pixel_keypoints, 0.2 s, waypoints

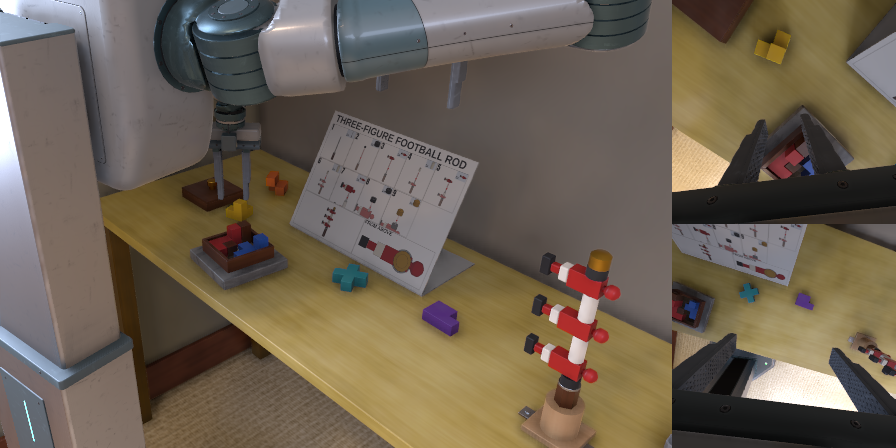R 136 -223 1141, -3 88 48, 80 31 -52, 128. L -237 -71 1572, -3 88 47, 100 2 3, 46. Base. Camera 813, 3 -88 -48

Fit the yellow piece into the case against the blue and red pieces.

R586192500 L396373528412439536386448518 B500500500
